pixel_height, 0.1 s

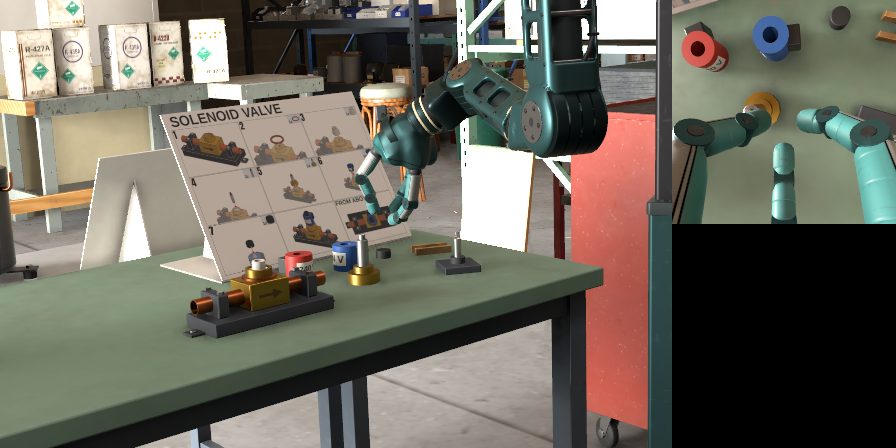R 65 330 1721, -26 91 32, 96 28 -2, 25, tips 0 -21 152, 18 10 152, -18 10 152. Base. Camera 444, -1 20 98, 100 5 0

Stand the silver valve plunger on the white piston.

R409209108487513492501i500500500m500500500
